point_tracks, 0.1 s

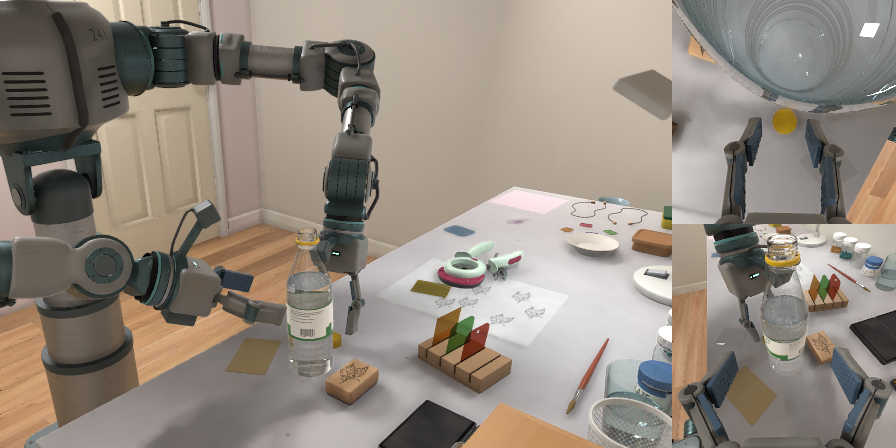R -93 99 721, 79 23 57, 51 28 -81, 96. L -3 151 843, -10 99 8, -92 -12 36, 48. Camera 467, -1 -94 -34
0: (179.2, 282.2, 0.652)
1: (248.5, 281.5, 0.768)
2: (283.9, 315.7, 0.673)
10: (340.6, 244.0, 0.833)
11: (312.8, 316.2, 0.855)
12: (353.3, 324.5, 0.831)

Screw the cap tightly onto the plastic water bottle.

0: (179.5, 282.1, 0.652)
1: (248.8, 281.5, 0.768)
2: (284.1, 315.7, 0.673)
10: (339.6, 251.4, 0.836)
11: (312.0, 323.1, 0.858)
12: (352.3, 331.5, 0.833)
